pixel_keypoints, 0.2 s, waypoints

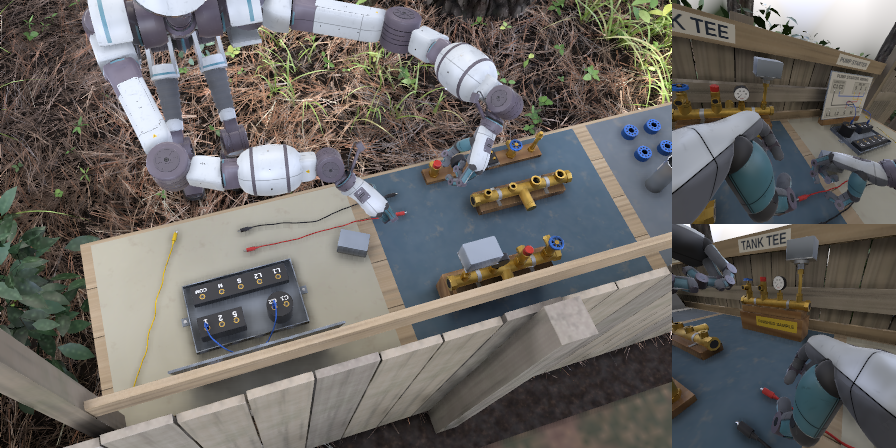R 156 -47 1890, 46 23 86, 51 73 -46, 12, tips 24 35 133, 26 81 135, 9 55 93. L 313 -148 1777, -71 40 58, -15 -89 43, 12, tips 24 -35 133, 26 -81 135, 9 -54 93. Base. Camera 1701, 6 -45 -89

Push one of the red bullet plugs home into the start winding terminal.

R529466508546470505552486504t500500500i500500500m500500498 L642393500606413502609431499t500500500i500499500m500500500 B500500500
